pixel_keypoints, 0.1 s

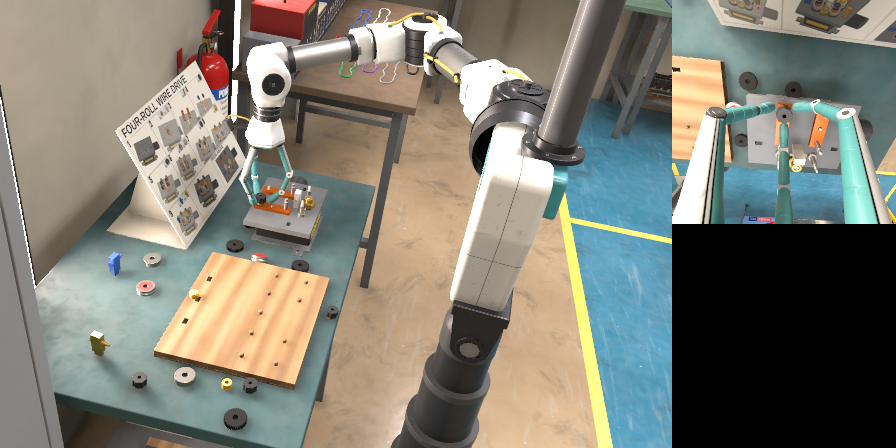R -172 -62 1491, -13 81 57, 58 -41 71, 31, tips 0 -22 199, 19 11 200, -19 11 200. Camera 918, 12 -81 -57

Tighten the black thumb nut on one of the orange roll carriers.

R428390500423465500426450500t500500500i500500500m500500500
